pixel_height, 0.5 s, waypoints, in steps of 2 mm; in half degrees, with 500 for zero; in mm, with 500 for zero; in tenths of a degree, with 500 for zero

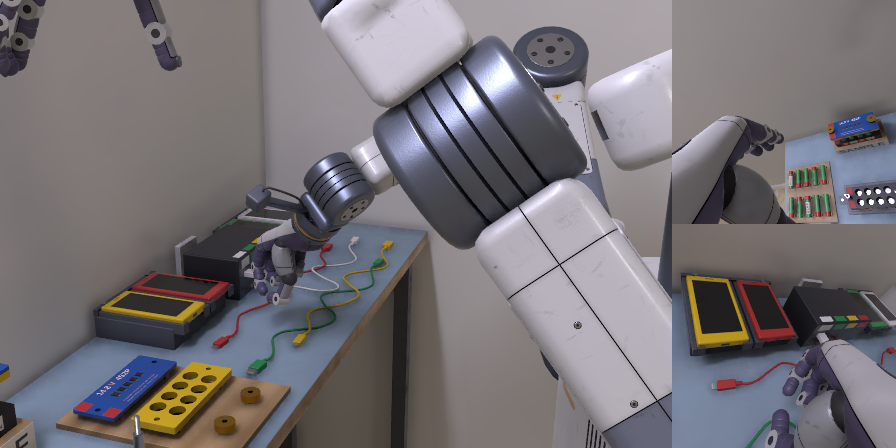R -98 474 1071, -20 98 -9, -47 -1 88, 7, tips 18 31 107, 18 62 108, 6 43 74, -10 40 66, -21 39 59. L -188 77 637, 0 100 0, 100 0 4, 96, tips 15 12 123, 21 -106 124, 4 -106 125, -13 -107 122, -28 -104 102. Base. Camera 1337, 0 32 95, 100 0 0

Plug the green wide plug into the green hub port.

R267320427500456498499t500500500i500500499m500500500r500500500l501500499 L090054630 B500500500
